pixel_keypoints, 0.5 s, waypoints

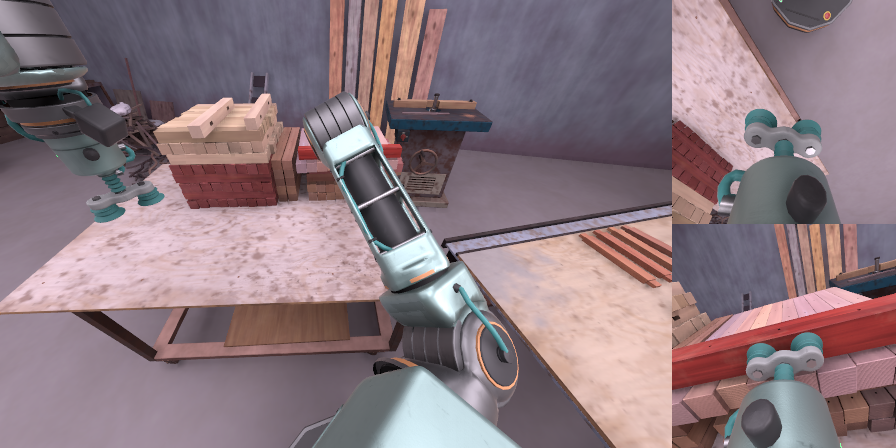R 55 -264 843, -5 -66 75, 100 -3 4, 0. L -282 -24 310, 0 75 66, -68 48 -55, 40. Camera 1341, 0 -75 -66

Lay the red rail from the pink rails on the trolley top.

R518409468511386471516386471 L225334494269488496320459496
